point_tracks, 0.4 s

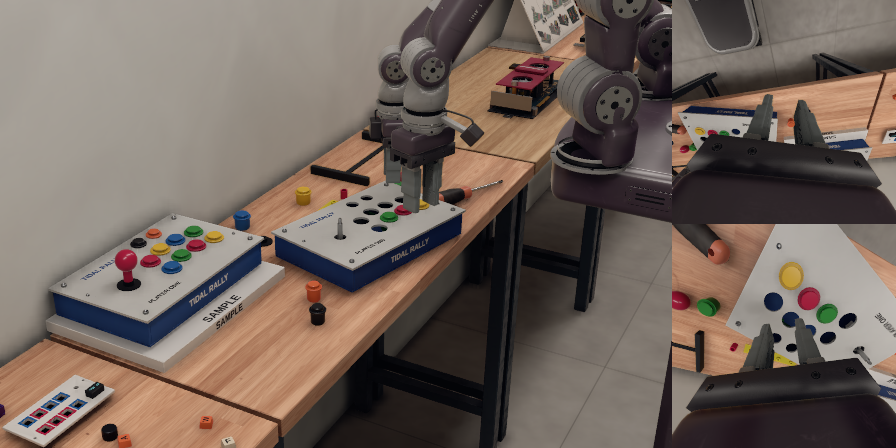R 112 -103 1933, 0 90 44, 5 44 -89, 32. L 135 -38 1529, 1 90 45, -76 29 -58, 32. Base. Camera 893, -1 -90 -44
0: (392.7, 115.2, 1.879)
1: (389.7, 166.7, 1.956)
2: (392.4, 177.0, 1.910)
10: (422.6, 127.7, 1.475)
11: (408.2, 203.4, 1.514)
12: (431.7, 194.3, 1.544)
base: (0.000, 0.000, 0.000)

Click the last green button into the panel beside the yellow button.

0: (396.0, 89.6, 1.959)
1: (394.8, 140.0, 2.036)
2: (394.1, 149.3, 1.990)
10: (422.5, 127.8, 1.475)
11: (408.0, 203.5, 1.514)
12: (431.5, 194.5, 1.544)
